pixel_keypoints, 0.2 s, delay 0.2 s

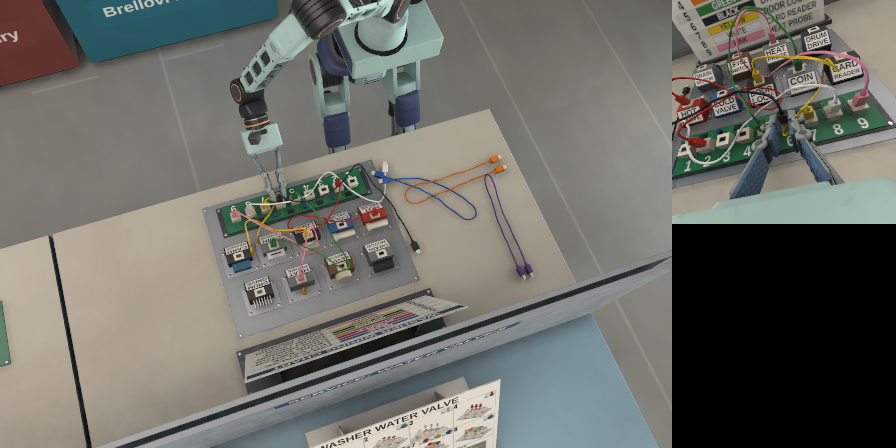R -158 -86 1627, 25 92 30, -95 29 -13, 15. Base. Camera 1550, 3 -37 -93

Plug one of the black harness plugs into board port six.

R429389501445451501439454502
